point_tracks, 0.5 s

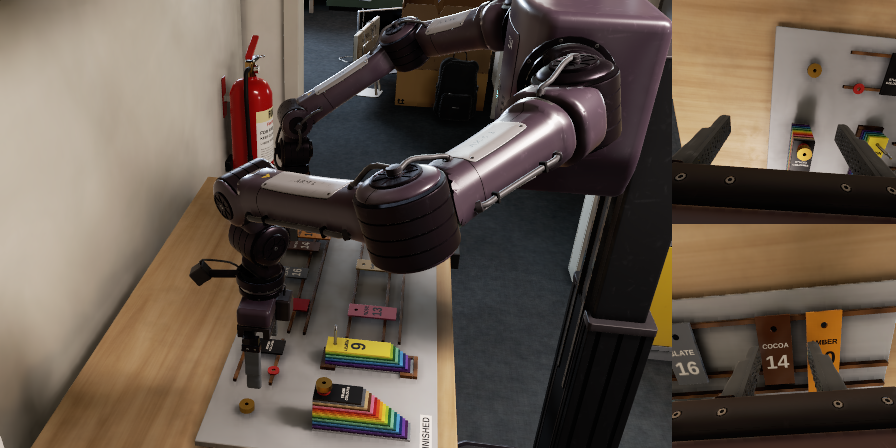R -97 14 1629, -3 87 50, 12 -49 86, 48. L -112 197 1043, -3 86 50, 12 -50 86, 110. Base. Camera 1632, 3 -86 -50
0: (294.2, 184.0, 1.569)
1: (291.9, 236.1, 1.600)
2: (296.8, 221.8, 1.659)
10: (260.0, 288.0, 0.982)
11: (270.4, 325.3, 1.098)
12: (252.5, 381.5, 0.987)
base: (0.000, 0.000, 0.000)

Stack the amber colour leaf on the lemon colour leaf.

0: (290.1, 177.9, 1.618)
1: (287.8, 228.5, 1.649)
2: (292.8, 214.8, 1.707)
10: (259.9, 288.1, 0.982)
11: (270.4, 325.3, 1.098)
12: (252.5, 381.6, 0.987)
